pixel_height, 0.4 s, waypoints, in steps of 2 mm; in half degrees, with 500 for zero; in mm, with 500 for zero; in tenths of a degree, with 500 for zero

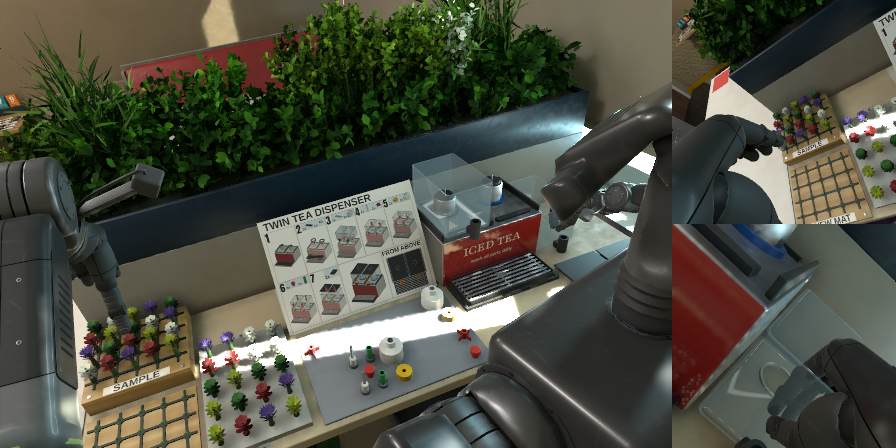R 526 795 1034, -13 96 23, -47 -27 84, 0, tips 15 40 124, 21 54 125, 4 51 125, -12 49 122, -27 50 109. L -325 356 411, 0 100 0, 51 0 -86, 96, tips 15 12 123, 21 -106 124, 4 -106 125, -13 -107 122, -28 -104 102. Base. Camera 1670, -7 56 82, 99 13 0

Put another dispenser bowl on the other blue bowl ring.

R557220445501500500500t502520492i499489496m500496497r500496499l500500500 L115295657500500500500 B500500500
